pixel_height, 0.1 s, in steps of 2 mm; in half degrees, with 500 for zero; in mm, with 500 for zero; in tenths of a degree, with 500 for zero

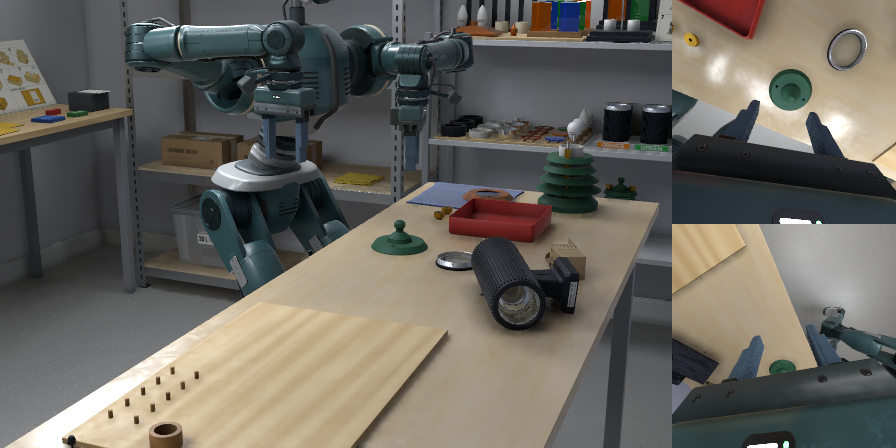R -94 322 1657, 0 100 0, -81 0 59, 61. L 156 381 1864, 0 100 0, -17 0 -98, 66. Base. Camera 1311, 0 27 96, 100 1 0

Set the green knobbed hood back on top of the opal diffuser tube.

R285152494 L402183443499519500500 B500500500
